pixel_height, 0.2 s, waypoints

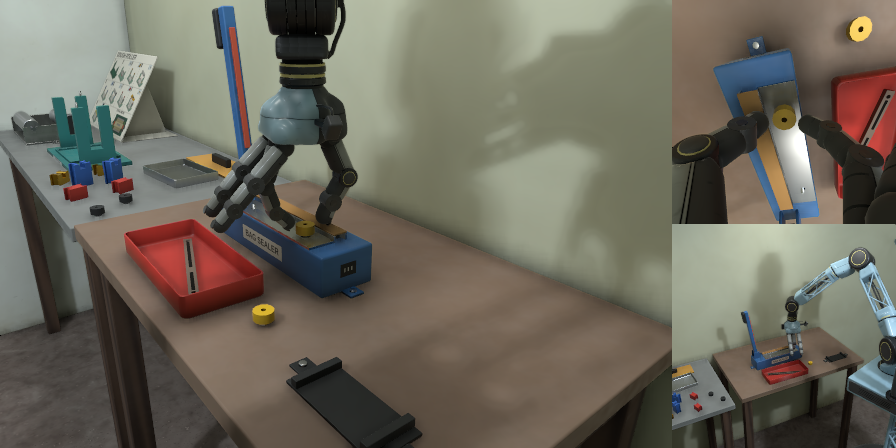R -41 253 700, 1 100 1, -92 1 -39, 31, tips 0 -29 176, 30 125 157, 0 26 178, -30 125 157. Camera 355, 0 36 93, 100 -1 0

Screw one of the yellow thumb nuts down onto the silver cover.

R304213100500467500491t500505500i500500500m500495500r500500500
